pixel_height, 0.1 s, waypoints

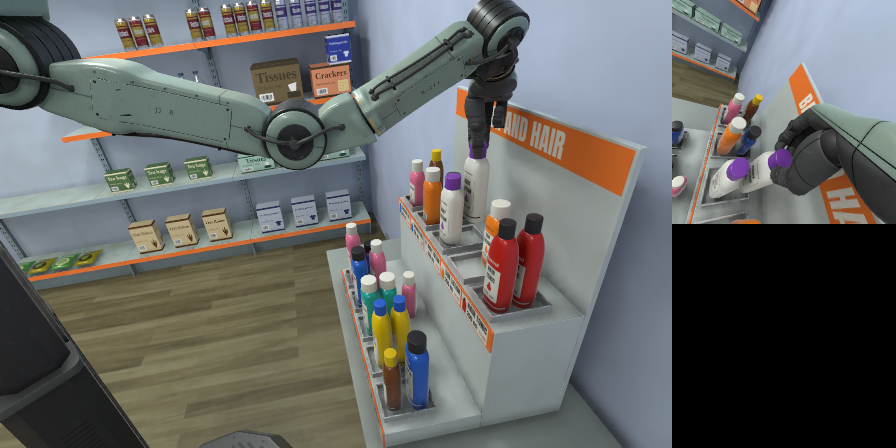R 272 266 724, 4 100 1, 38 -3 93, 24, tips 20 34 148, 32 77 150, 9 77 150, -14 52 67. Base. Camera 748, -6 50 86, 99 12 0

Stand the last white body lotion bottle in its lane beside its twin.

R474157453500500499485t503531489i497483494m499483493r500499500 B500500500
